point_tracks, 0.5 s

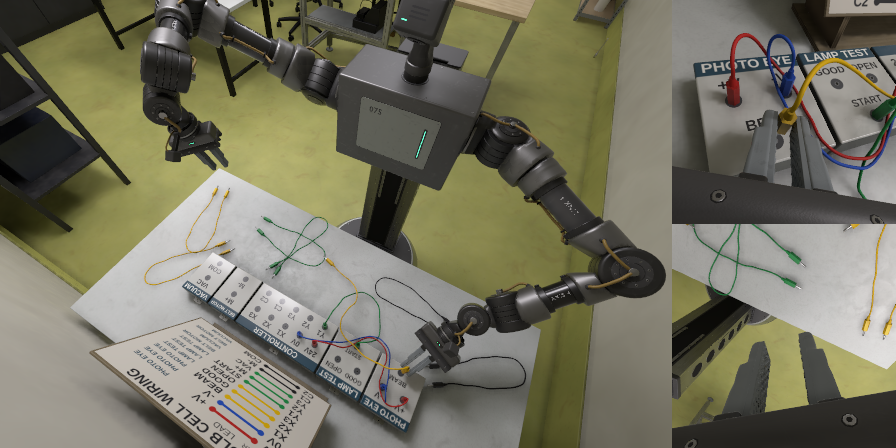R -323 -166 822, 24 46 85, -97 20 17, 26. L 187 371 773, -71 67 20, -56 -72 42, 13. Base. Camera 946, 3 -53 -84
0: (188.4, 131.1, 0.719)
1: (225.0, 160.7, 0.818)
2: (209.9, 164.5, 0.826)
10: (443.9, 339.0, 0.750)
11: (403.3, 360.9, 0.780)
12: (411.6, 372.5, 0.767)
base: (0.000, 0.000, 0.000)

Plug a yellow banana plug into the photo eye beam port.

0: (188.3, 130.8, 0.719)
1: (224.9, 160.4, 0.818)
2: (209.8, 164.3, 0.826)
10: (443.5, 339.0, 0.752)
11: (404.7, 363.4, 0.780)
12: (409.8, 370.4, 0.771)
